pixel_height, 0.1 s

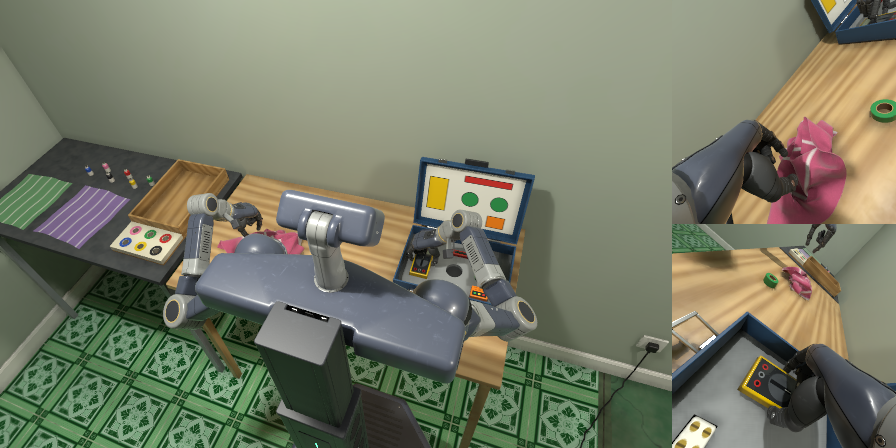R 163 1212 914, -1 100 0, -93 -1 36, 34, tips 15 14 124, 15 82 125, 6 45 63, -10 43 56, -22 42 51. L -384 1098 989, 0 100 0, -66 0 -75, 16, tips 15 -25 124, 15 -69 126, 7 -44 74, -10 -41 66, -21 -39 60. Base. Camera 1250, -7 74 67, 99 10 0

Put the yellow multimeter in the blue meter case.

R422259038500500500501t500499500i499501500m500500500r500499500l500500500 L252230152500500500501t500500500i500500500m500500500r500500499l500500499 B500500500
